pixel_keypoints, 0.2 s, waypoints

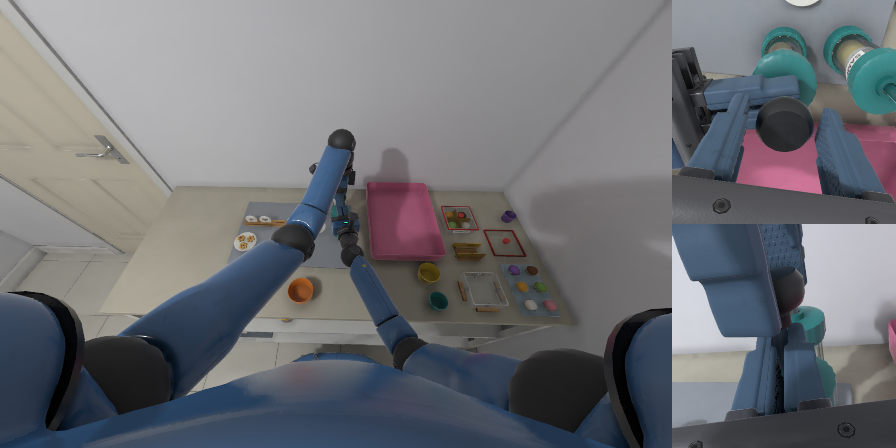R 18 -72 852, -15 -78 61, 99 -13 9, 9. L 18 -98 814, 1 58 81, 14 -80 58, 50. Base. Camera 834, 0 -58 -81

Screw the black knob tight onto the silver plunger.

R509508500501471501506469499 L504420500501448499508468502 B500500500
